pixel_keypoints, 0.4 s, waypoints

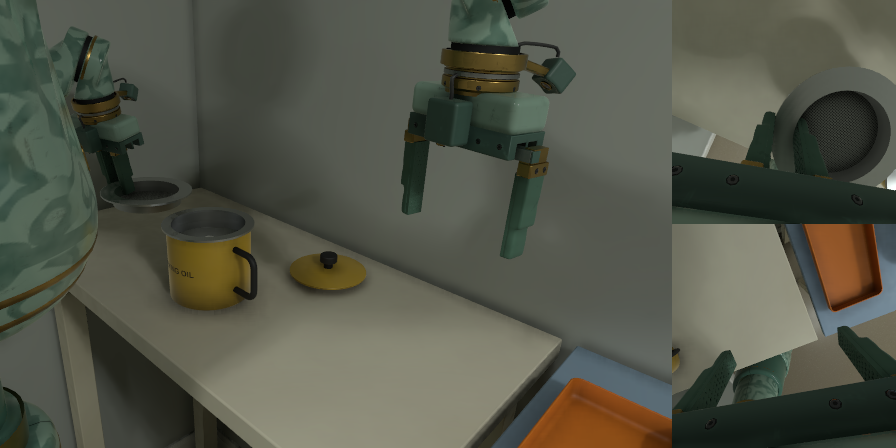R 115 -3 488, -6 93 37, 61 33 -73, 110. L -363 -67 879, 4 85 53, 89 21 -41, 20. Base. Camera 417, 6 -93 -37

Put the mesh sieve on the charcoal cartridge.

R641297500 L313326443337438443331433440 B500500500
